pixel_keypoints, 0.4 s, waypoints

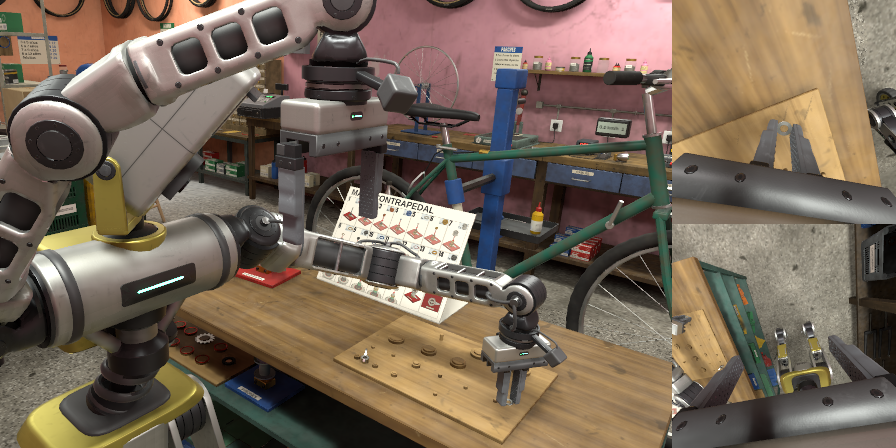R -2 -6 558, -3 95 31, -64 22 -74, 110. L 322 322 1004, -3 95 31, -97 5 -25, 18. Base. Camera 661, 3 -95 -31

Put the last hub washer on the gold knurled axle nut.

R500313499 L682592501669681502678678501 B500500500
